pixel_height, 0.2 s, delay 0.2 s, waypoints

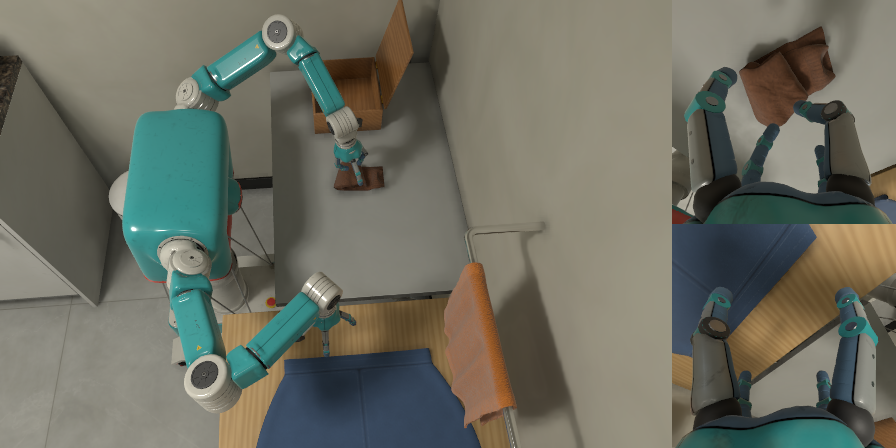R -38 1285 444, 0 100 0, -8 0 100, 126, tips 0 -73 123, 72 0 123, 0 72 123, -72 0 123. L 39 1324 967, 14 99 5, 92 -15 36, 26, tips 0 23 123, 68 0 123, 0 -16 123, -68 0 123. Camera 1429, -1 87 50, 100 1 0

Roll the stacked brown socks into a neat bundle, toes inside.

R324324143500500500500 L347168085501518493500t500500500i500500500m500500500r500500500
